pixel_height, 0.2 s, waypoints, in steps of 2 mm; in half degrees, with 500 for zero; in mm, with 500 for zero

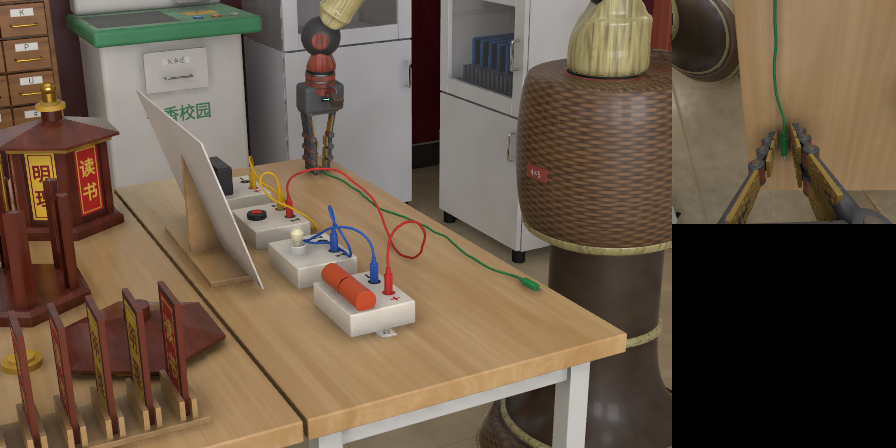R -55 605 2033, -5 100 8, -88 -1 -47, 21. Camera 1407, -1 35 94, 100 3 0

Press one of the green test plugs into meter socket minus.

R318163400499501499479
